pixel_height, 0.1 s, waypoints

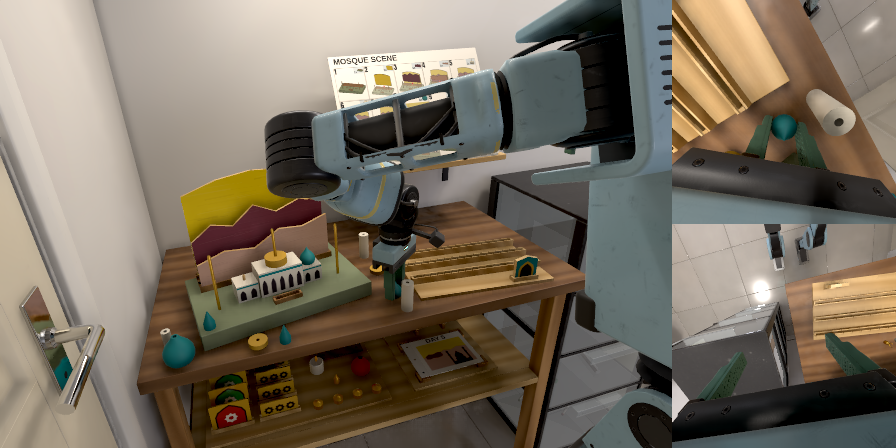R 544 234 865, 0 100 0, -96 0 -28, 110. L 101 497 741, 0 100 -1, -56 -1 -83, 32. Base. Camera 513, -2 41 91, 100 5 0

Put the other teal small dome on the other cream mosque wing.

R592144278 L393285023500500500468 B500500500
